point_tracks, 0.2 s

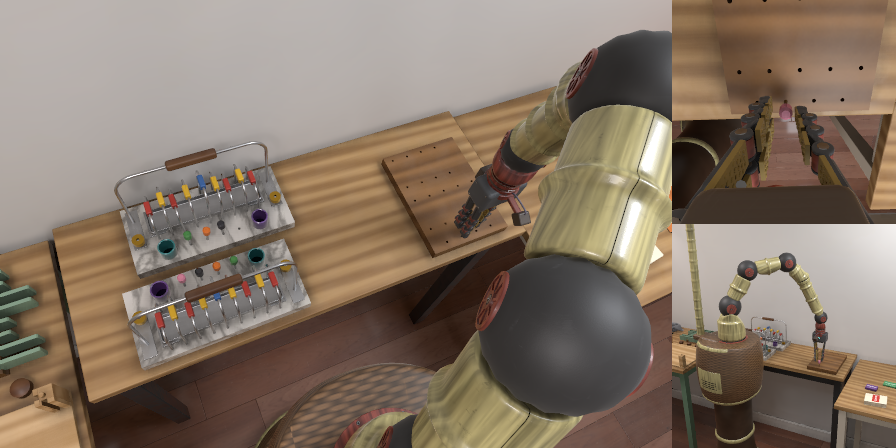R 296 -2 1092, -10 45 89, 91 -32 27, 24. Base. Camera 1005, 10 -45 -89
0: (490.3, 194.5, 0.985)
1: (461.2, 225.4, 1.086)
2: (478.1, 218.9, 1.098)
base: (0.000, 0.000, 0.000)

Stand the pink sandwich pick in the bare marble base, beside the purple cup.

0: (487.9, 198.3, 0.999)
1: (459.3, 228.4, 1.099)
2: (476.0, 221.9, 1.111)
